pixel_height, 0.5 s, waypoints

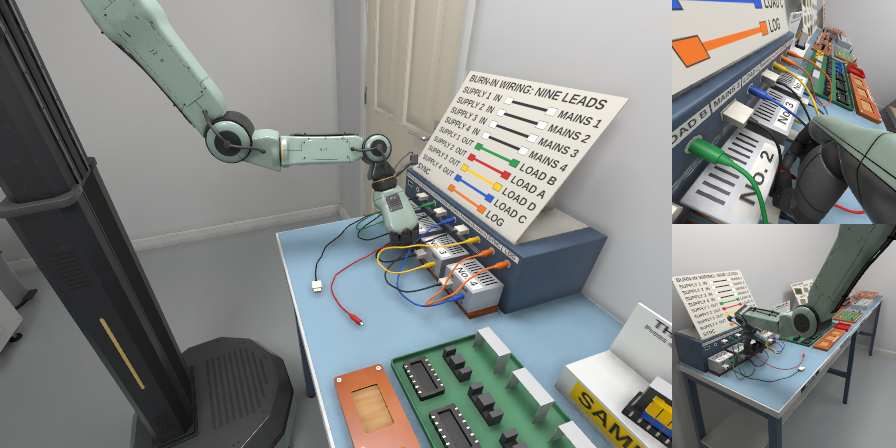R 170 512 718, 16 96 24, 22 20 -95, 0, tips 21 44 129, 24 66 132, 8 53 78, -14 51 69. Base. Camera 547, -2 53 85, 100 4 0

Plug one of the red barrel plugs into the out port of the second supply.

R400236057500501500509t501493499i498510498m499499512r500497511 B500500500
